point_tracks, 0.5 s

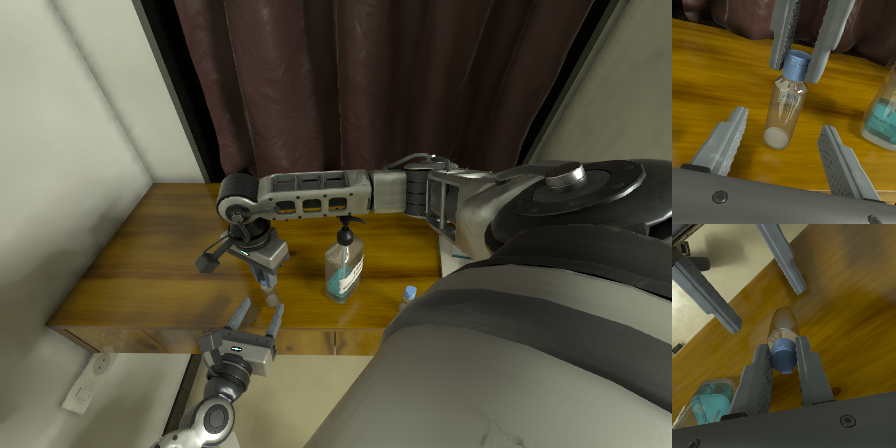R -143 109 574, 0 70 71, -88 -34 34, 21. L -150 171 578, 18 -56 81, 98 12 -13, 62. Base. Head -48 45. Camera 1338, 0 -71 -71
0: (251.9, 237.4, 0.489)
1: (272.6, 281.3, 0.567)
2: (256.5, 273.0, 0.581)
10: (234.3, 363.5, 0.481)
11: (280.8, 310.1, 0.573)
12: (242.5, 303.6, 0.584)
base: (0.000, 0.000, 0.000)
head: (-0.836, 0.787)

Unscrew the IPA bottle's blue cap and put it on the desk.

0: (252.2, 237.2, 0.489)
1: (270.7, 280.1, 0.569)
2: (258.5, 273.9, 0.579)
10: (245.9, 339.2, 0.520)
11: (287.8, 292.9, 0.611)
12: (251.8, 287.1, 0.622)
